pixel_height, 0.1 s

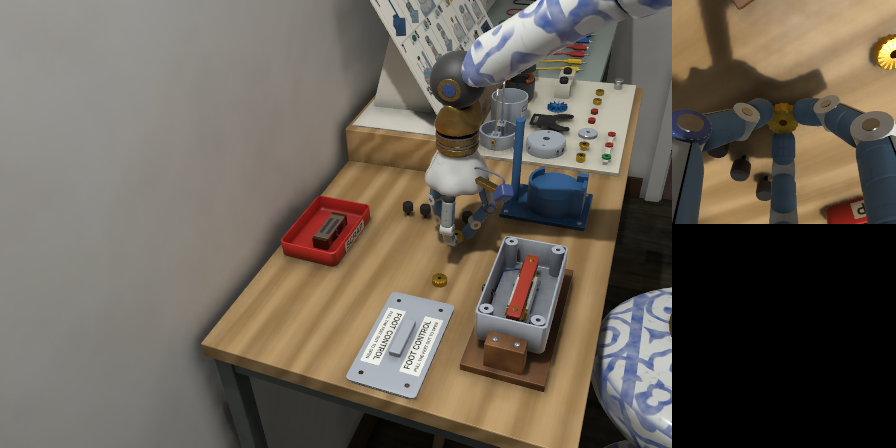R 126 605 788, 0 100 0, -100 0 -9, 17, tips 0 -17 146, 14 8 146, -14 8 146. Base. Camera 638, -6 59 81, 100 10 0

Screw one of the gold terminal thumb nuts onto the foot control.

R456227040500487500486t500506497i491495495m509495495 B500500500
